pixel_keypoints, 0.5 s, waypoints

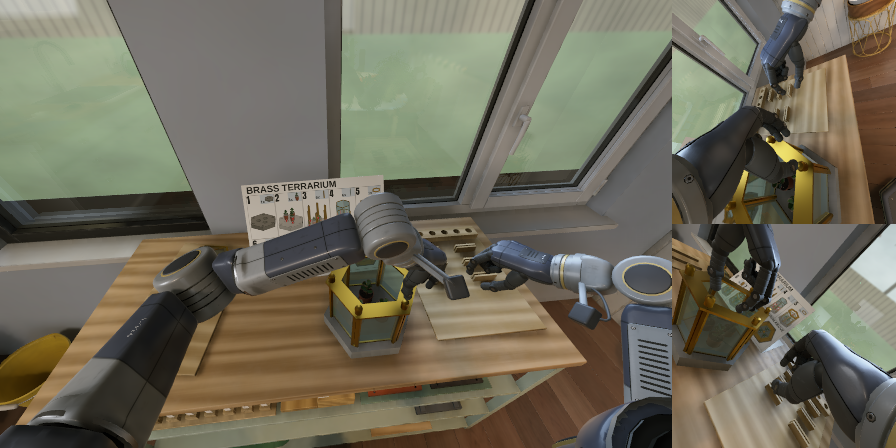R 312 117 545, -23 54 81, -61 -73 31, 13, tips 15 27 124, 15 66 125, 7 43 74, -10 40 66, -21 40 59. L 162 126 496, 0 76 65, -81 38 -44, 38, tips 15 -20 124, 23 -74 125, 6 -73 125, -10 -40 66, -21 -40 60. Base. Camera 649, 0 -76 -66

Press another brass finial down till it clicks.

R687542500645587502636572498t500500500i500500500m500500499r500500499l500500500 L593543533568615527588591530t500500500i500500500m500500500r499500500l500500500 B500500500
